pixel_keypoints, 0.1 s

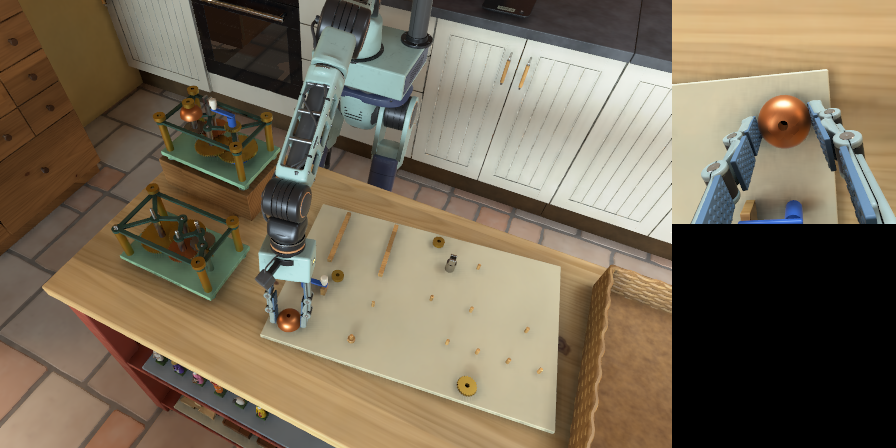R -96 184 940, -5 80 60, -99 -13 9, 50. Base. Camera 1703, 1 -63 -77

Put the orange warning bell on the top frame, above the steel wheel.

R451559485466628486437623485
